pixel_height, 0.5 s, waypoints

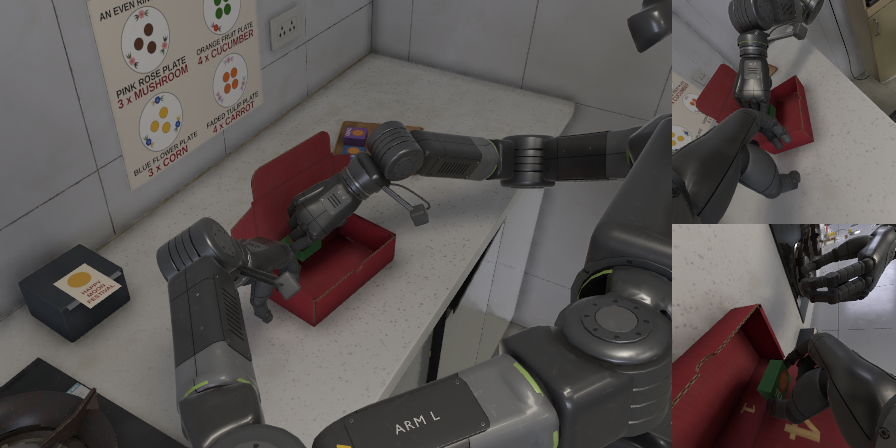R -54 687 829, -45 81 38, -64 0 -77, 29, tips 15 15 124, 15 74 125, 7 44 63, -10 42 56, -22 42 51. L -84 657 660, 6 99 12, -42 14 -90, 40, tips 15 -19 124, 24 -74 125, 6 -74 125, -10 -40 66, -21 -39 60. Base. Camera 777, 0 62 79, 100 0 0

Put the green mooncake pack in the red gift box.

R302262042500501500485t500512499i501489498m500500500r500500500l501499501 L275299121500500500501t500500500i500499500m500499500r500500500l500500500 B500500500
